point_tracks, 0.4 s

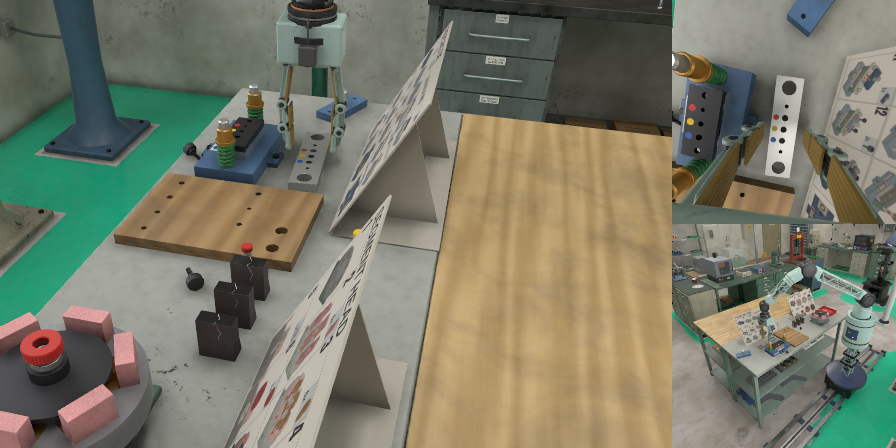R -48 -174 1338, -2 83 56, 99 9 -9, 76. Base. Camera 1515, 2 -83 -56
0: (311.1, 79.5, 1.271)
1: (287.3, 134.4, 1.342)
2: (334.7, 138.2, 1.333)
base: (0.000, 0.000, 0.000)

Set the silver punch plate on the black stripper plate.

0: (310.7, 95.3, 1.289)
1: (287.2, 148.7, 1.361)
2: (333.9, 152.5, 1.352)
